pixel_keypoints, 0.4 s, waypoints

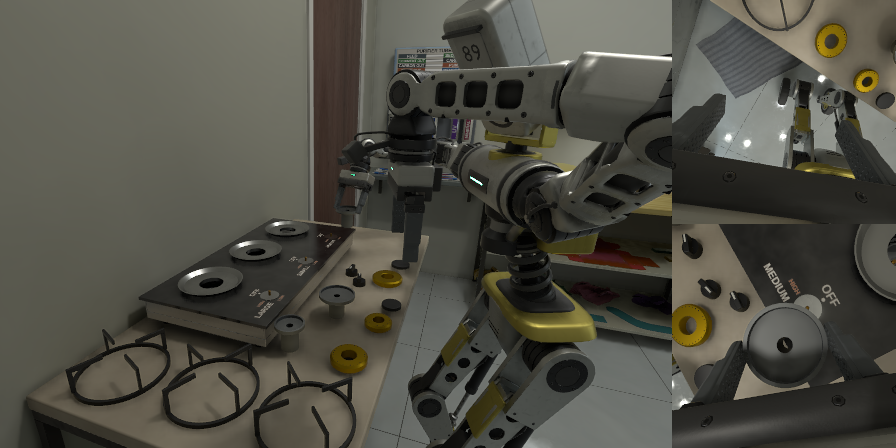R 38 -53 1227, -30 95 -7, -80 -21 57, 77. L 104 22 571, -2 95 32, 2 -32 95, 110. Base. Camera 517, 2 -95 -32

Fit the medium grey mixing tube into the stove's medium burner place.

R474418522473472525454466520 L572403500 B500500500
